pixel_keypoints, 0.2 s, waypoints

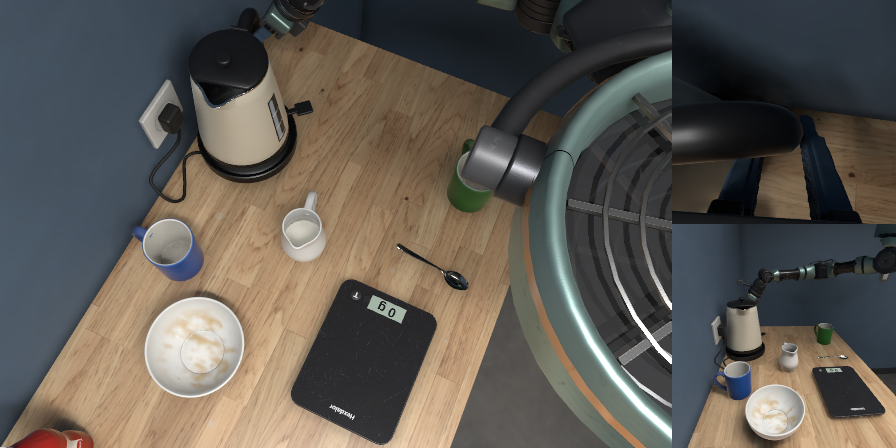R -146 -319 1003, -56 14 82, 36 -84 40, 26. Camera 947, 1 -36 -93

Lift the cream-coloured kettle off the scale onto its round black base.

R451172497414229500419217491
